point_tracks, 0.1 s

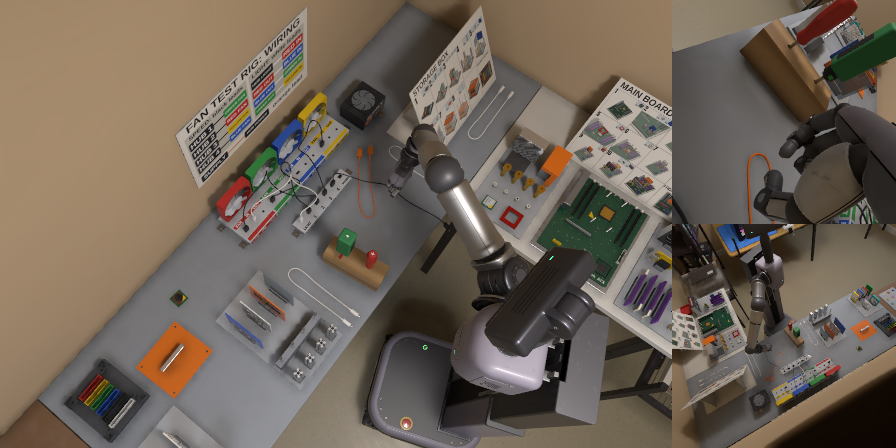R 186 -106 1690, -8 34 94, -57 75 -32, 7, tips 15 25 90, 15 54 92, 5 36 62, -8 34 55. Base. Camera 2443, 5 -36 -93
0: (404.1, 171.2, 1.577)
1: (398.7, 184.7, 1.694)
2: (393.9, 191.2, 1.686)
3: (0.015, 0.025, 0.090)
4: (0.015, 0.054, 0.092)
5: (0.005, 0.036, 0.062)
6: (-0.008, 0.034, 0.055)
base: (0.000, 0.000, 0.000)

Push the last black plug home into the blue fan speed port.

0: (421.6, 176.0, 1.593)
1: (421.5, 193.0, 1.705)
2: (417.0, 199.6, 1.696)
3: (0.015, 0.025, 0.091)
6: (-0.008, 0.033, 0.055)
